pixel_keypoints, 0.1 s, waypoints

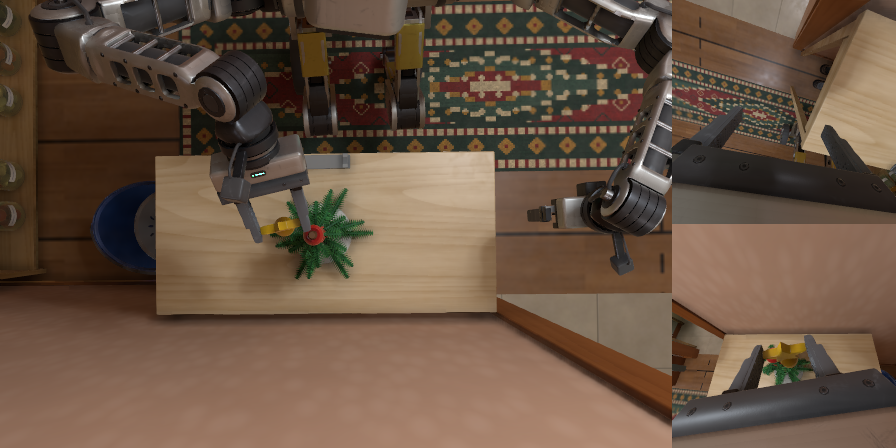R -75 3 700, 19 73 66, -97 23 2, 56. L 402 -19 904, 3 1 100, -100 7 3, 110. Camera 1836, -3 -1 -100

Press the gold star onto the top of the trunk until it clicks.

R448399473486508476437515476 L762478499691486499766478500
